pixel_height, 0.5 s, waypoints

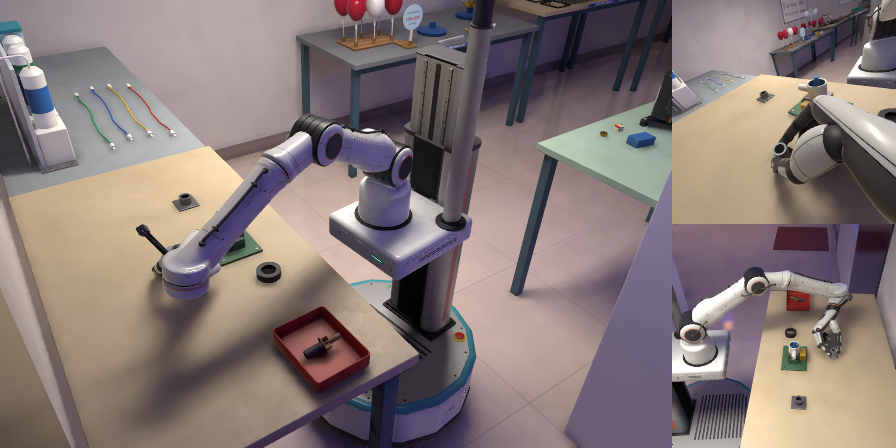R -394 833 1026, -66 65 37, 49 0 87, 10, tips 21 43 176, 22 85 178, 9 63 100, -14 57 89, -30 57 80. Base. Camera 866, 1 57 82, 100 -1 0

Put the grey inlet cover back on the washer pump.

R174245068500487500490t501516495i503486495m500500492r500502492l500502494 B500500500
